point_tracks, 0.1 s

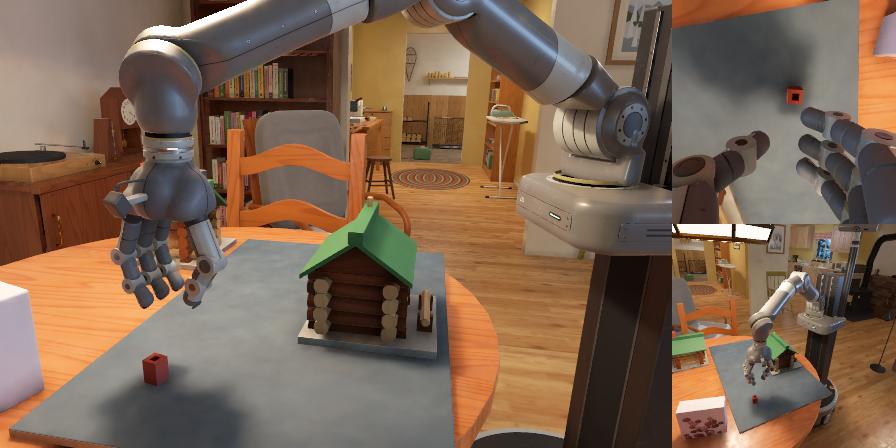R -217 85 654, -5 95 29, -92 -16 37, 29, tips 0 -27 175, 30 25 178, 0 26 178, -30 26 178. Base. Camera 404, 2 -96 -27
0: (170.6, 200.2, 0.618)
1: (189.9, 289.7, 0.645)
2: (161.0, 282.2, 0.663)
3: (0.000, -0.027, 0.175)
4: (0.030, 0.025, 0.178)
5: (0.000, 0.026, 0.178)
6: (-0.030, 0.026, 0.178)
base: (0.000, 0.000, 0.000)

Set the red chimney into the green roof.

0: (151.2, 224.0, 0.612)
1: (169.9, 313.7, 0.638)
2: (141.5, 304.9, 0.656)
3: (0.000, -0.026, 0.175)
5: (0.000, 0.025, 0.178)
6: (-0.030, 0.025, 0.178)
